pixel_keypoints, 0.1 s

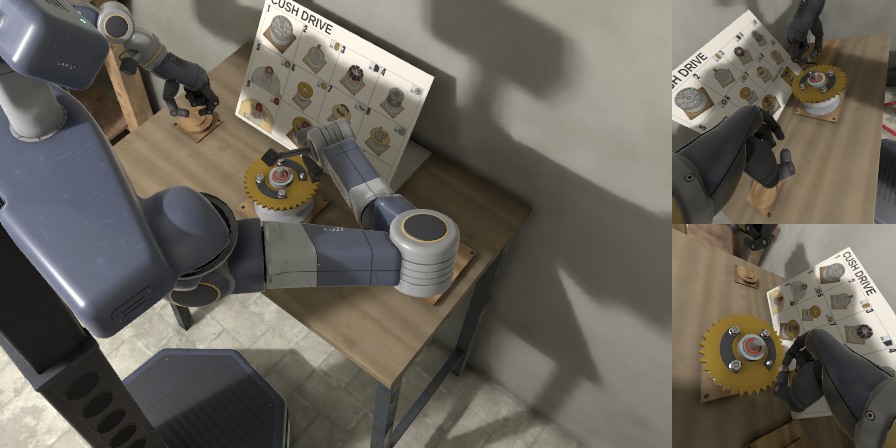R -48 -104 1394, 1 56 83, -26 -80 54, 2, tips 18 35 106, 19 59 107, 6 45 62, -11 42 56, -22 42 51. L -287 -217 1442, 3 75 66, -99 9 -6, 7, tips 17 -32 106, 18 -63 107, 7 -43 74, -10 -40 66, -22 -39 59. Base. Camera 1226, 0 -56 -83

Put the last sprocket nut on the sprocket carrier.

R464358509468423510465414507t500505498i501495497m500500500r500500500l500500500 L349260500t500500500i500500500m500500499r500500499l500500500 B500500500
